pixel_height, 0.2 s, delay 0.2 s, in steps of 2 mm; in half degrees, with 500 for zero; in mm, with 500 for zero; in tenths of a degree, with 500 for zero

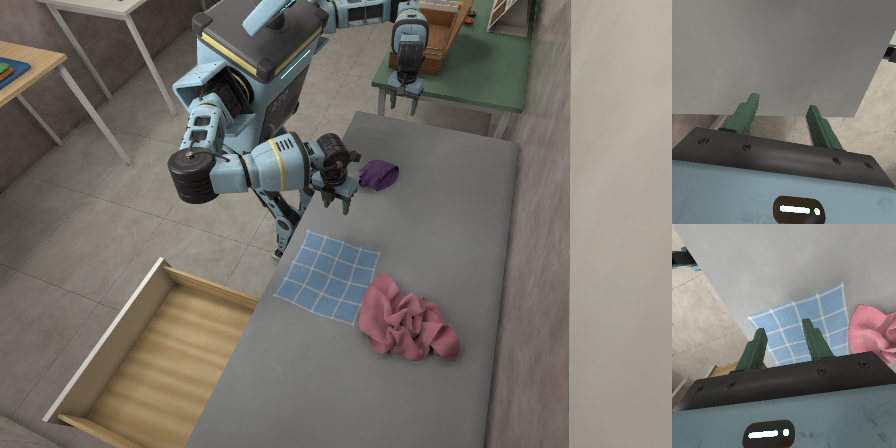R -31 811 623, 1 100 0, 88 -1 -47, 50. L 206 825 1067, 2 100 4, -85 -1 53, 67. Base. Camera 1792, -3 82 57, 100 4 0

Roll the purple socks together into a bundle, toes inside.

R335205491 L391127476504510496512 B500500500
